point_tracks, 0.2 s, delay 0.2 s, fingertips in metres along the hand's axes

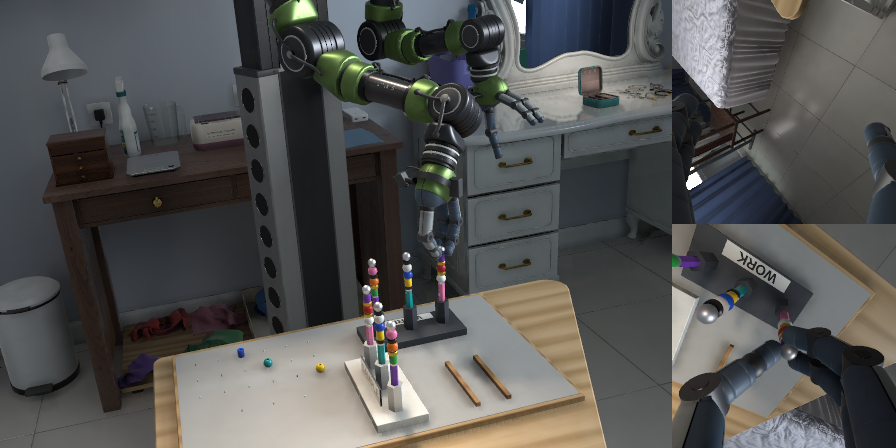R 178 42 1220, 10 92 37, 62 -35 71, 1, tips 0 -10 145, 12 7 146, -12 10 147. L 394 -193 1553, 45 86 -23, -34 40 85, 126, tips 0 75 145, 12 -74 147, -12 -74 147. Base. Camera 670, -9 -93 -37
0: (435.2, 181.5, 1.176)
1: (435.2, 249.6, 1.213)
2: (441.5, 245.0, 1.228)
3 thumb: (0.000, -0.010, 0.145)
4 index: (0.012, 0.007, 0.146)
5 middle: (-0.012, 0.010, 0.147)
10: (487.4, 89.7, 1.581)
11: (496.8, 151.0, 1.615)
12: (533.9, 117.1, 1.491)
13 thumb: (0.000, 0.075, 0.145)
14 index: (0.012, -0.074, 0.147)
15 middle: (-0.012, -0.074, 0.147)
base: (0.000, 0.000, 0.000)

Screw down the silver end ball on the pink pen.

0: (435.0, 180.5, 1.176)
1: (432.1, 248.0, 1.217)
2: (442.5, 245.5, 1.223)
3 thumb: (0.000, -0.005, 0.143)
4 index: (0.012, 0.005, 0.145)
5 middle: (-0.012, 0.006, 0.145)
10: (487.5, 89.7, 1.581)
11: (496.7, 151.0, 1.615)
12: (533.9, 117.1, 1.491)
